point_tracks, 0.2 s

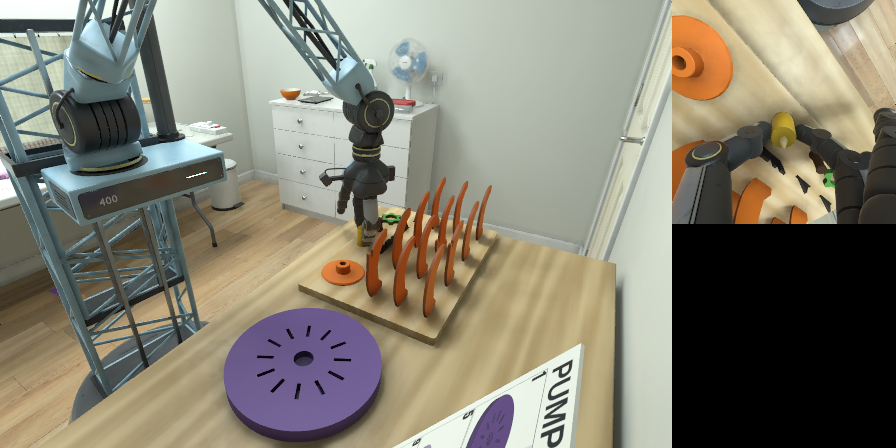R 65 14 894, 1 88 48, -20 -47 86, 24, tips 0 -26 175, 30 111 168, 0 22 177, -30 111 168. Camera 475, -1 -89 -46
0: (364.5, 181.2, 0.836)
1: (365.5, 233.5, 0.875)
2: (360.4, 224.3, 0.913)
3: (0.000, -0.026, 0.175)
4: (0.030, 0.111, 0.168)
5: (0.000, 0.022, 0.177)
6: (-0.030, 0.111, 0.168)

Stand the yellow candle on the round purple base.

0: (364.2, 168.9, 0.816)
1: (364.3, 221.5, 0.862)
2: (360.9, 215.5, 0.887)
3: (0.000, -0.015, 0.172)
4: (0.030, 0.103, 0.172)
5: (0.000, 0.005, 0.172)
6: (-0.030, 0.103, 0.172)
